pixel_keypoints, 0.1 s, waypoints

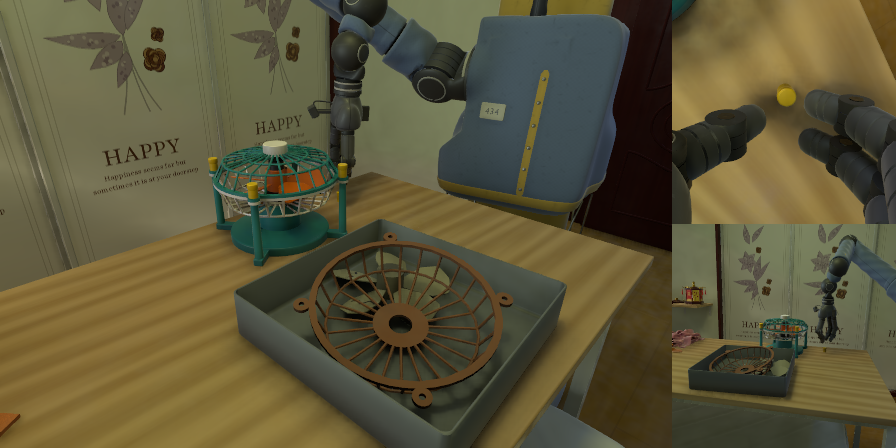R 16 -123 984, -5 87 48, -12 -48 87, 25, tips 0 -25 177, 15 23 178, -15 22 178. Base. Camera 384, -1 -90 -43

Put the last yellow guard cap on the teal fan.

R509352508507433505505420510t500499500i500501500m500500500 B500500500
